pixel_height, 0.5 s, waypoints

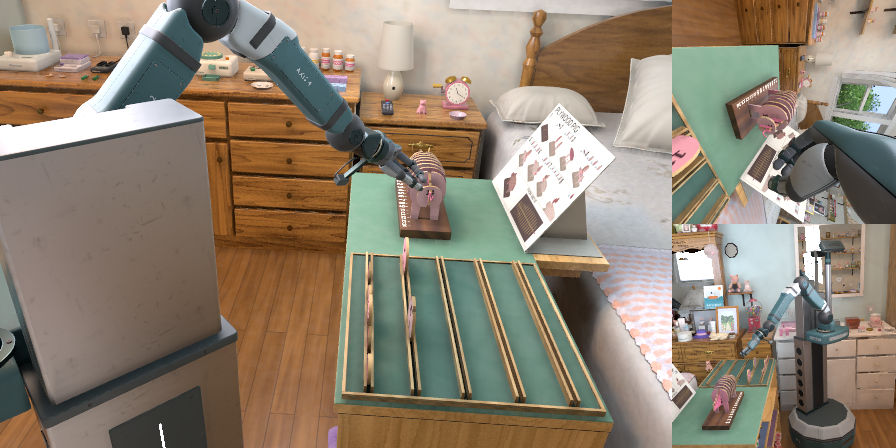R 194 493 1078, 77 63 -12, 14 1 99, 9, tips 15 35 125, 21 58 125, 4 59 125. Base. Camera 706, 2 49 87, 100 -3 0

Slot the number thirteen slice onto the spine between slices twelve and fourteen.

R416182214500500500499t501501500i499500500m500500500 B544498454
